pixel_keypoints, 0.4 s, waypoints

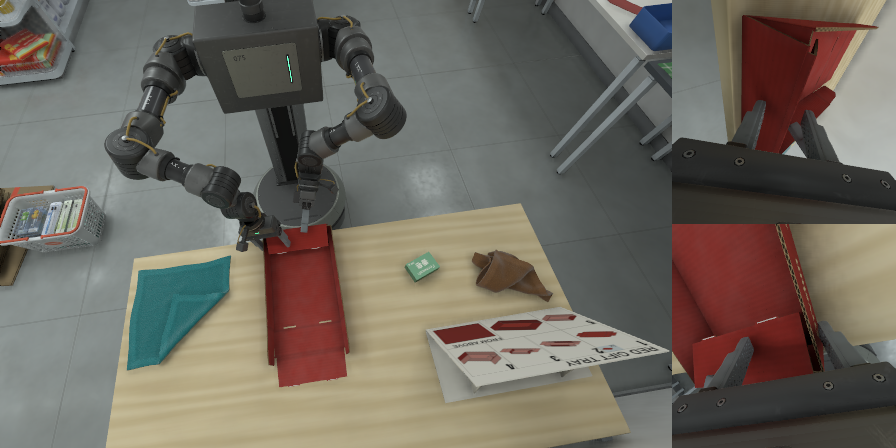R -196 66 1015, 31 55 77, -95 16 27, 79. L -102 10 1031, -12 98 14, 7 15 -99, 44. Base. Camera 995, -2 -45 -89

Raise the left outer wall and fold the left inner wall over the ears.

R420499506451527507426533504 L472448500468506500468501500 B500500500
